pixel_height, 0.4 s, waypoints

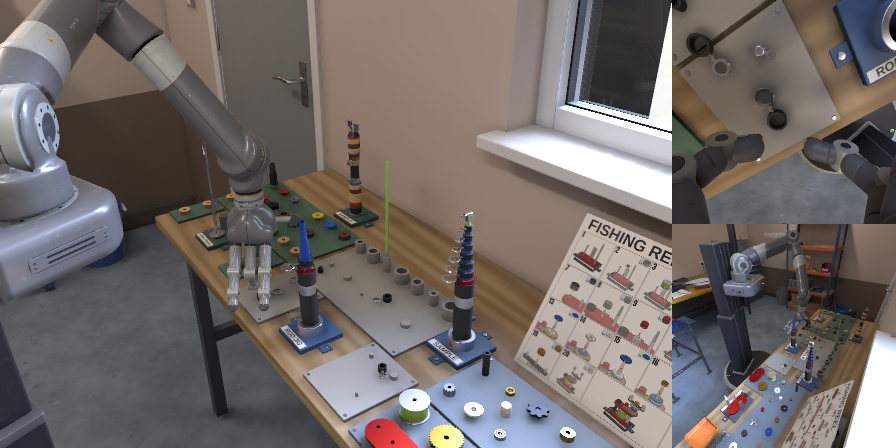R -198 708 1119, 1 100 -5, -4 -5 -100, 37, tips 0 -31 158, 30 122 159, 0 29 161, -30 124 157. Base. Camera 763, -2 46 89, 100 4 0

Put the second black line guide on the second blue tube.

R261292013501502501499t500501500i500503497m500500500r500500500 B500500500
